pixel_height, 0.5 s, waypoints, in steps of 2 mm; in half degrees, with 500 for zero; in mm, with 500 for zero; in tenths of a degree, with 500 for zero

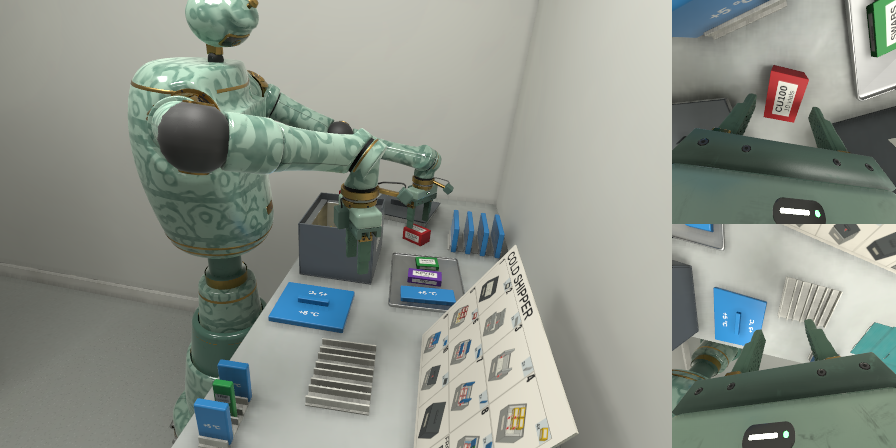R 49 406 683, 0 100 0, 29 0 -96, 56. L 281 566 1206, -1 100 0, -73 -1 -69, 74. Base. Camera 1498, 1 44 90, 100 -2 0

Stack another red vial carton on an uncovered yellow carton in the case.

R356258546 L416227453500500498500
